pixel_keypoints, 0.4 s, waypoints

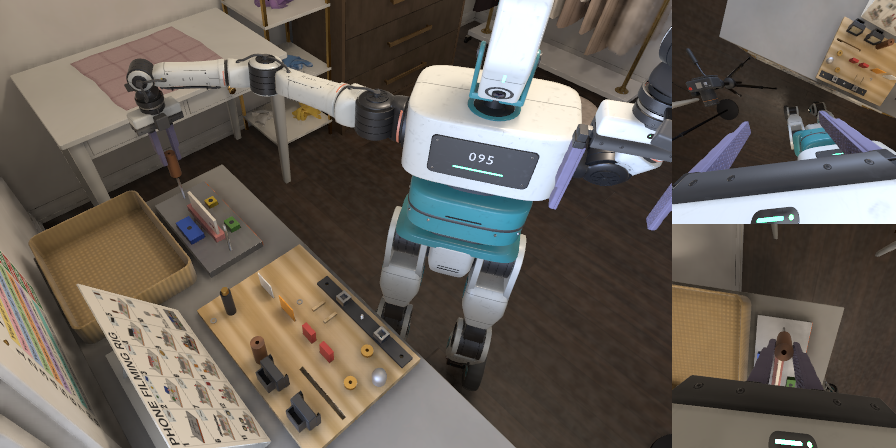R -469 -188 1334, 1 67 74, 77 -48 42, 31. L 403 -23 709, 1 67 75, -95 -23 22, 128. Base. Camera 1052, -1 -67 -75

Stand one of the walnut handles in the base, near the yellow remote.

R323352506328408507343399504 L802382500 B500500500
